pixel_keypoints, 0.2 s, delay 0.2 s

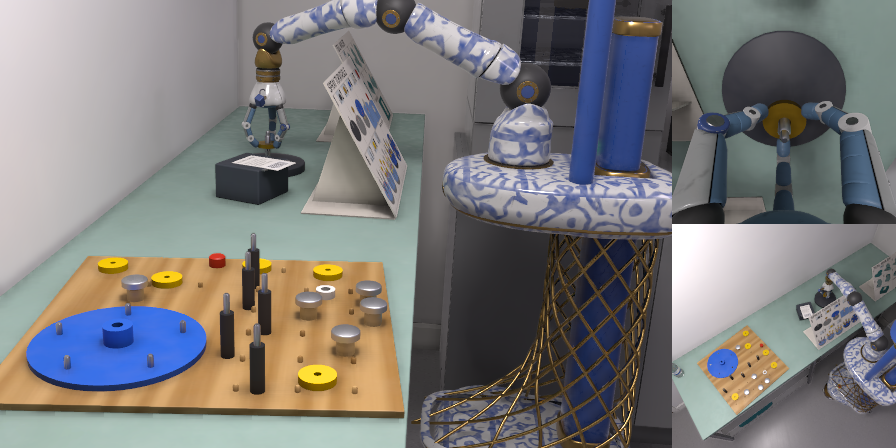R -170 -208 2059, -3 95 31, -79 -21 58, 45, tips 0 -29 147, 27 16 147, -28 15 146. Base. Camera 530, 2 -95 -32

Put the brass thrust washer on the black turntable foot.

R432320504439393506424389502t500508497i492493497m509494497 B500500500
